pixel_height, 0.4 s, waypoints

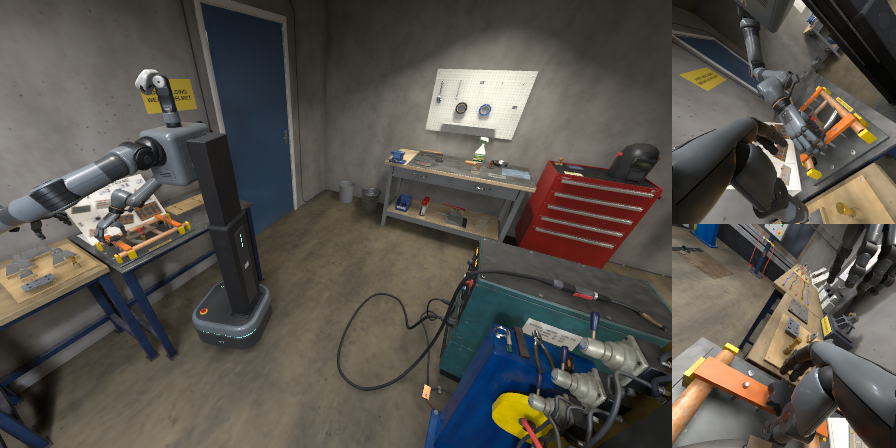R -1142 777 1063, -1 100 0, -61 0 -80, 67, tips 17 5 123, 27 88 125, 6 88 125, -16 89 121. L -1221 628 911, -18 94 29, -35 21 -91, 80, tips 17 1 124, 28 -95 125, 6 -95 125, -17 -95 121. Base. Camera 822, 2 53 85, 100 -3 0

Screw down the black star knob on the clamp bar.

R114237044502449499499t499500500i500500500m500500500r500500500 L054228194500500500500 B500500501
